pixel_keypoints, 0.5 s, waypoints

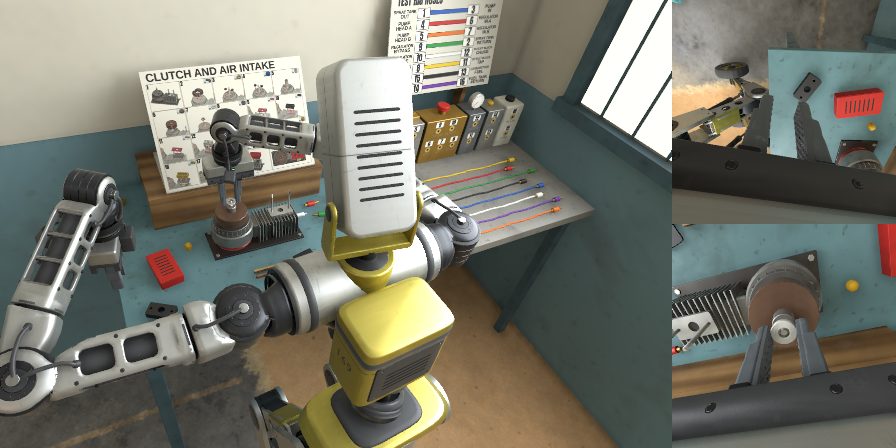R -263 -63 1171, -10 72 68, -90 23 -38, 25. L -410 98 884, -10 73 68, -25 -68 69, 23. Base. Camera 1696, 10 -72 -68

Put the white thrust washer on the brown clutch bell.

R392407506398464502390466510 L268508500 B500500500
